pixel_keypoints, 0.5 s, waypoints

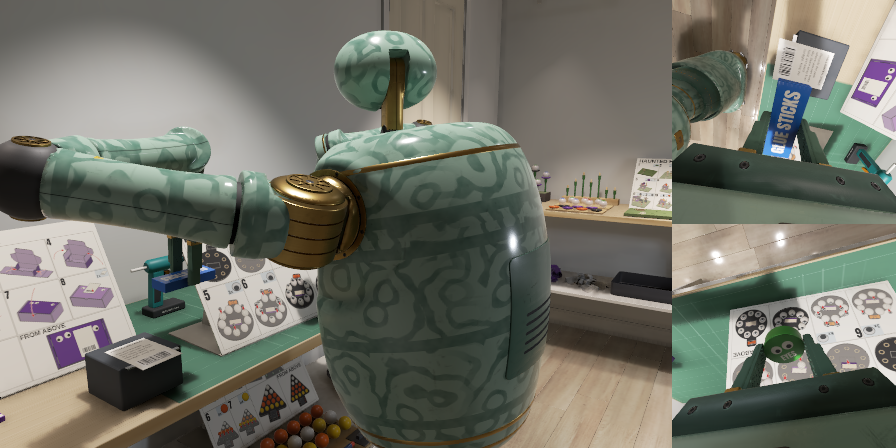R -45 30 1201, -18 93 32, -60 15 -78, 52. L -263 88 898, -6 97 23, -80 -18 57, 37. Base. Camera 1249, -1 -98 -18

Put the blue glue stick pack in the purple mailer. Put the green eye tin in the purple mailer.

R489445500488514498471522502 L349473500340568499359579502 B500379497
